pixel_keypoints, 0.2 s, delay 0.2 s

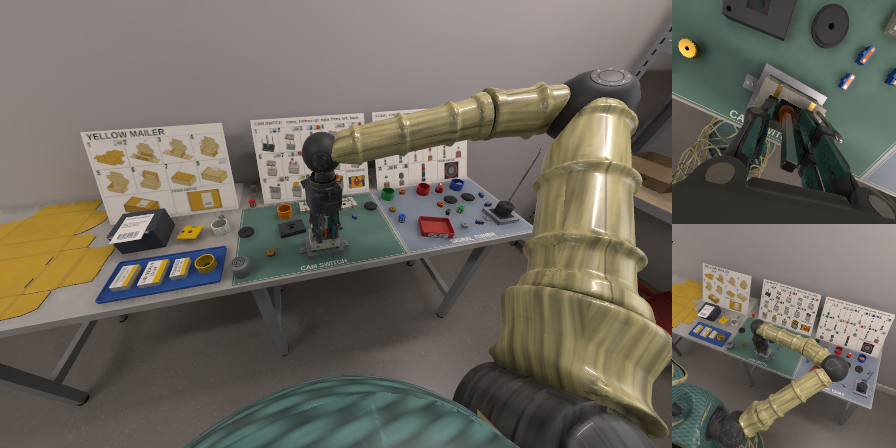R -31 20 637, 0 75 66, 91 -27 31, 33. Base. Camera 517, 0 -75 -66

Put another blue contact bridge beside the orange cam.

R487453495480510497496504493
